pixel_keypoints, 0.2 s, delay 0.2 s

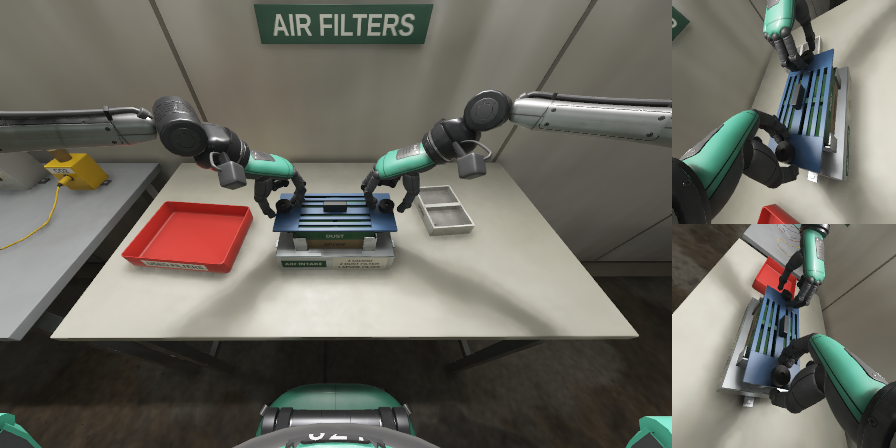R 107 -41 468, 0 65 76, -96 -22 19, 42, tips 15 18 124, 24 75 125, 6 75 125, -10 41 65, -22 40 59. L -109 -37 468, -1 65 76, -78 47 -41, 42, tips 15 -18 124, 24 -75 125, 7 -75 125, -10 -40 66, -21 -39 60. Base. Head 0 41. Camera 1274, 0 -65 -76

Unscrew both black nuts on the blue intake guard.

R562394500562484474538457524t500499500m500499500r500500500l500499501 L435396498431472525464471474t500500500i500500500m500499500r500500500l500500500 B500500500
